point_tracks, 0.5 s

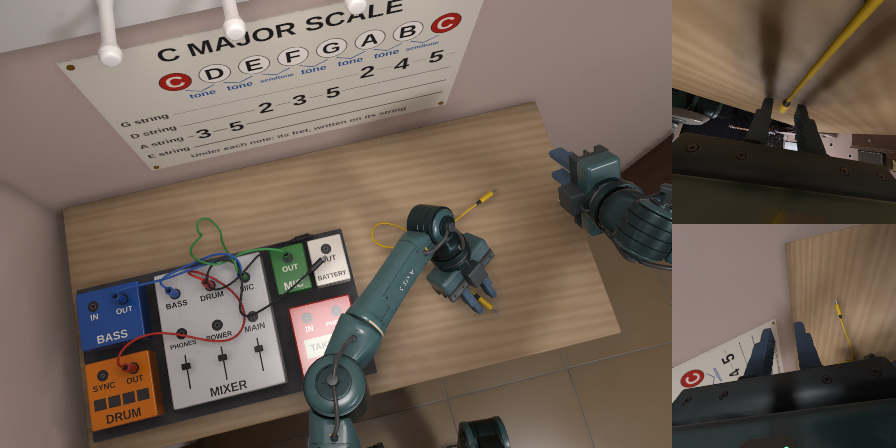R 340 -89 860, -16 -46 87, 29 82 49, 26. L 264 135 1022, 54 65 54, 68 -71 18, 28. Base. Camera 1039, -1 -27 -96
0: (605.1, 197.7, 0.755)
1: (557.9, 150.8, 0.848)
2: (560.8, 177.1, 0.871)
10: (453.1, 257.1, 0.957)
11: (489.7, 288.2, 1.026)
12: (473.1, 307.8, 1.017)
base: (0.000, 0.000, 0.000)

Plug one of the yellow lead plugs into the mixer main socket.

0: (604.9, 197.5, 0.756)
1: (557.8, 150.7, 0.849)
2: (560.6, 177.0, 0.871)
10: (452.7, 256.9, 0.958)
11: (484.5, 293.6, 1.025)
12: (477.6, 301.8, 1.021)
